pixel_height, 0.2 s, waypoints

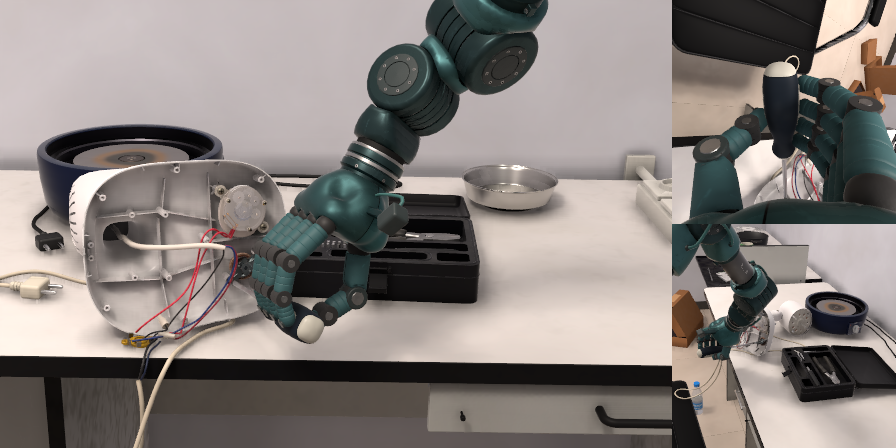R -33 420 950, -46 82 -34, -79 -55 -26, 24, tips 0 -24 145, 35 19 146, 12 19 145, -12 18 146, -35 15 146. Camera 510, 1 33 94, 100 -2 0

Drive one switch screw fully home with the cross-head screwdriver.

R294309089495502512485t500528489i500489497m500486495r500488495l500490496
